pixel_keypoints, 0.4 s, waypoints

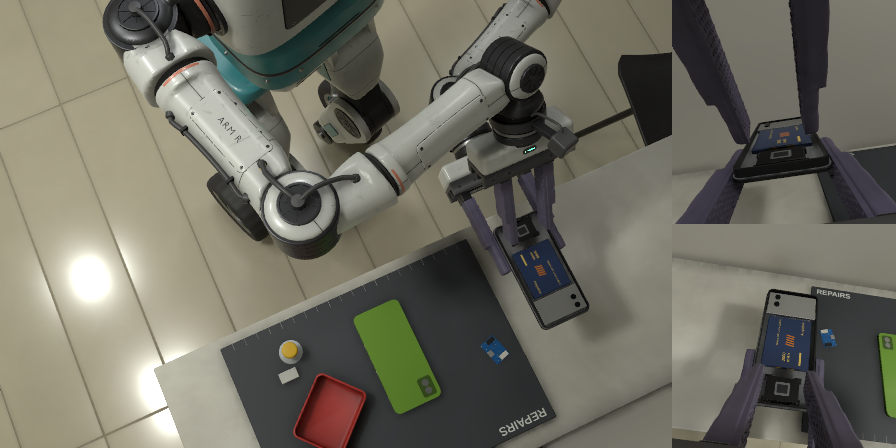R 266 2 1094, 23 71 66, -91 39 -11, 43. L 279 43 1133, 41 88 -22, -91 40 -10, 76. Camera 1218, 0 -25 -97

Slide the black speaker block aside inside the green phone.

R681406507707491506667517507 L654435500667559500716526499
